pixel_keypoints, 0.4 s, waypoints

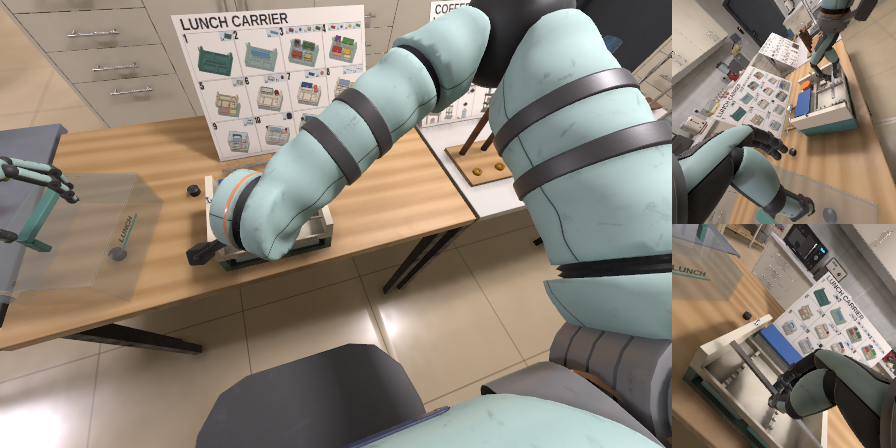R -121 0 435, -6 50 86, -28 -84 47, 1, tips 14 33 104, 18 47 105, 3 47 106. L -385 -13 322, -6 50 86, -52 72 -46, 61, tips 13 -3 104, 18 -76 105, 3 -76 106. Base. Camera 508, 6 -50 -86

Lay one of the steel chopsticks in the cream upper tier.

R415452570433516559431505552t501511496i499493497m500496498 L106374499170516503232455496t500500500i500500500m500500500 B500500500
